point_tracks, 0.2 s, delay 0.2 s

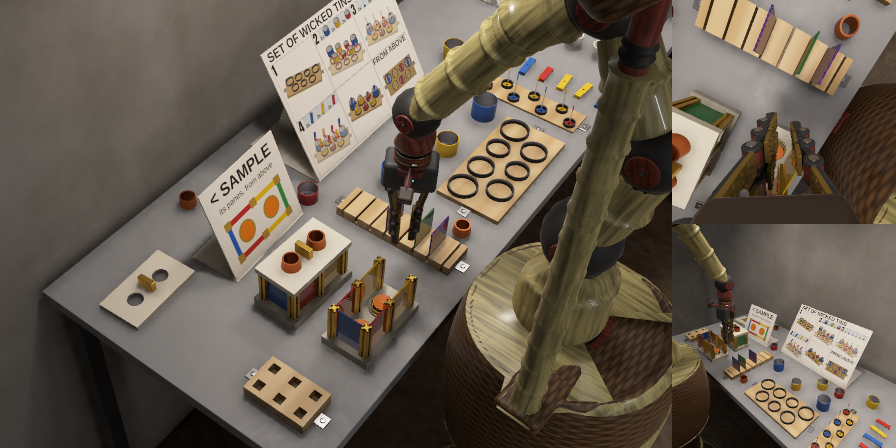R 125 9 1701, -2 68 73, 99 12 -8, 16. Base. Camera 1398, 2 -68 -74
0: (408.7, 181.2, 1.613)
1: (393.5, 227.0, 1.702)
2: (413.2, 229.3, 1.700)
base: (0.000, 0.000, 0.000)

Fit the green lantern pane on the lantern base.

0: (421.7, 164.9, 1.650)
1: (407.3, 208.3, 1.744)
2: (425.1, 214.7, 1.733)
